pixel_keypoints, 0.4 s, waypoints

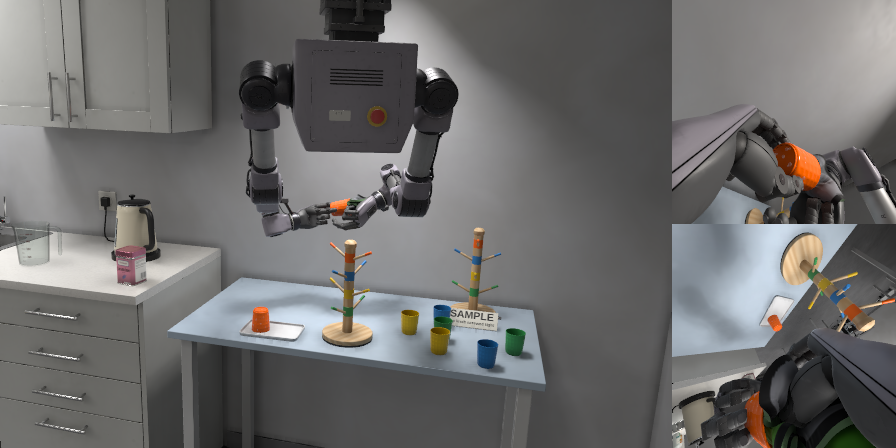R 5 -24 2061, -97 -1 23, -15 79 -59, 45, tips 16 10 124, 23 70 125, 5 69 125, -11 40 66, -27 38 59. L -3 -53 2091, 97 -11 -24, -21 22 -95, 42, tips 17 -16 125, 23 -73 125, 5 -72 125, -12 -43 56, -28 -40 50. Base. Camera 1568, 3 -98 -22

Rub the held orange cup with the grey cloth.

R536482505502476501501494503t498500500i499492500m500492500r500500500l500500499 L465482500496479503500474497t502465491i499515496m500515494r500500500l500501500
